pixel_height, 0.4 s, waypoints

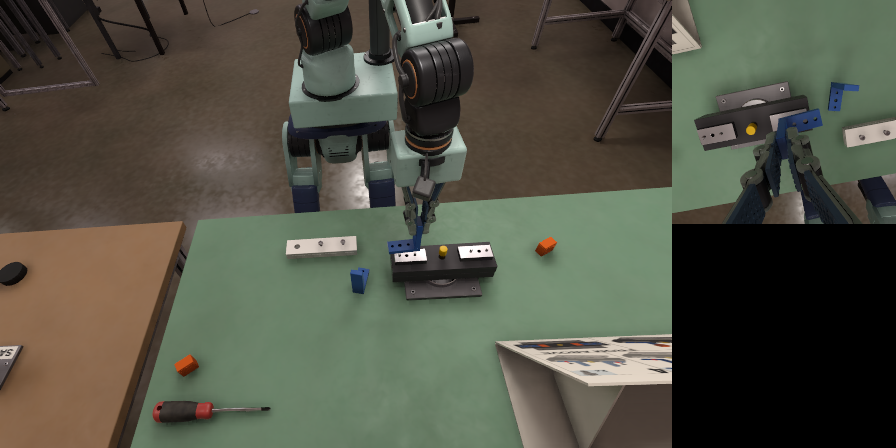R 92 525 422, 0 100 0, -100 -1 -7, 9. Base. Camera 705, -8 77 63, 99 10 0

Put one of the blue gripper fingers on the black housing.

R425225165500508499491 B500500500
